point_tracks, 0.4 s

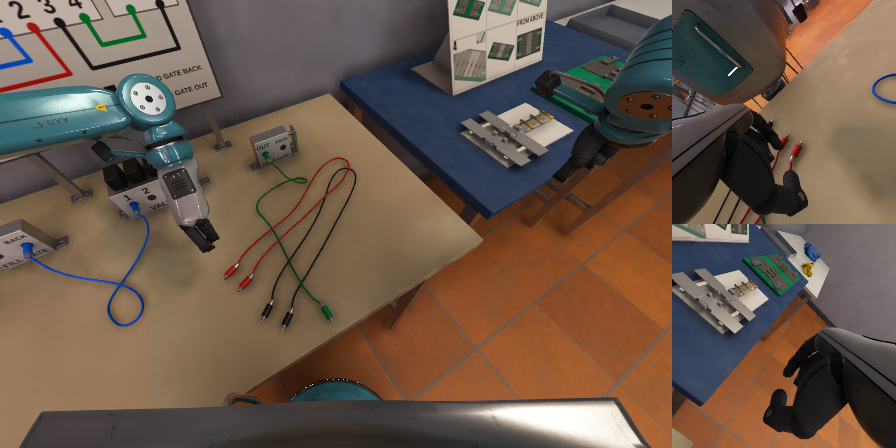R 374 -81 435, 0 56 83, 86 -43 29, 10, tips 17 29 106, 18 65 107, 6 44 74. L -237 19 496, -2 55 83, -51 -72 47, 20, tips 17 -23 106, 17 -71 108, 7 -44 74. Base. Head -1 56. Camera 496, 0 -56 -83
0: (637.4, 103.8, 0.336)
1: (562.5, 176.4, 0.431)
2: (574.0, 169.3, 0.440)
3: (0.017, 0.029, 0.106)
4: (0.018, 0.065, 0.107)
5: (0.006, 0.044, 0.074)
10: (174.4, 190.8, 0.396)
11: (202.5, 225.6, 0.506)
12: (208.7, 241.6, 0.487)
13: (0.017, -0.023, 0.106)
14: (0.017, -0.071, 0.108)
15: (0.007, -0.044, 0.074)
base: (0.000, 0.000, 0.000)
head: (-0.021, 0.978)

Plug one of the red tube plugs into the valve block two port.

0: (637.6, 103.8, 0.336)
1: (562.6, 176.4, 0.431)
2: (574.1, 169.3, 0.440)
3: (0.017, 0.028, 0.106)
10: (208.0, 214.8, 0.419)
11: (225.7, 246.1, 0.525)
12: (239.7, 257.0, 0.512)
15: (0.007, -0.043, 0.073)
head: (-0.018, 0.976)
